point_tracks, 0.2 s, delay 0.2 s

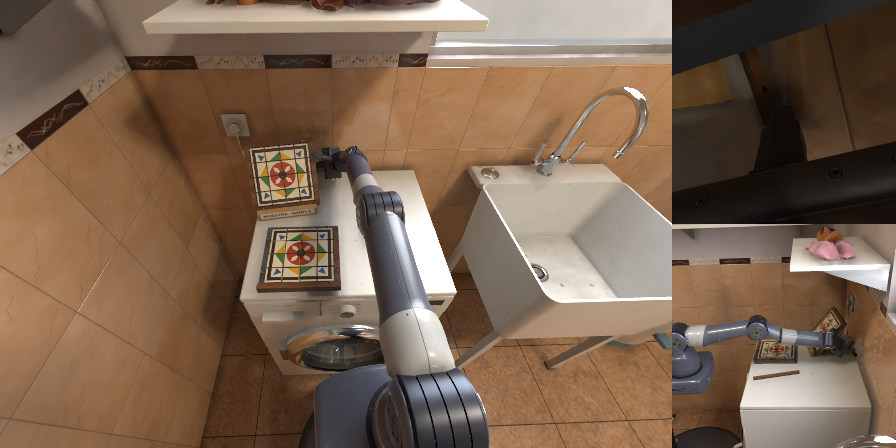R -69 -228 1067, -57 -10 81, -8 -98 -18, 0. Base. Camera 691, 0 -66 -75
0: (334.8, 161.6, 0.969)
1: (317.4, 166.9, 1.069)
2: (316.9, 161.7, 1.065)
base: (0.000, 0.000, 0.000)

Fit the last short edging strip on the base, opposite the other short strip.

0: (334.9, 161.8, 0.970)
1: (317.5, 167.0, 1.069)
2: (317.1, 161.8, 1.066)
base: (0.000, 0.000, -0.001)
